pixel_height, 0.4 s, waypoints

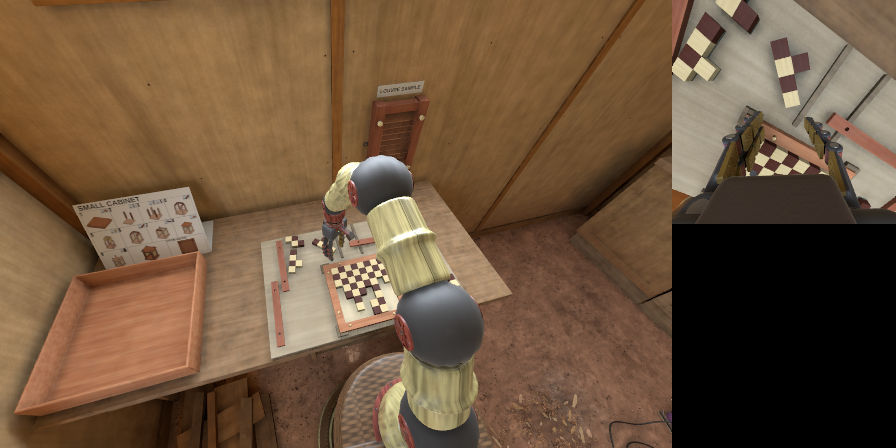R -2 890 590, 1 100 -1, 66 0 75, 66. Base. Camera 969, 0 77 63, 100 0 0

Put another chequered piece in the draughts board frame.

R322236070501479501500 B500500500
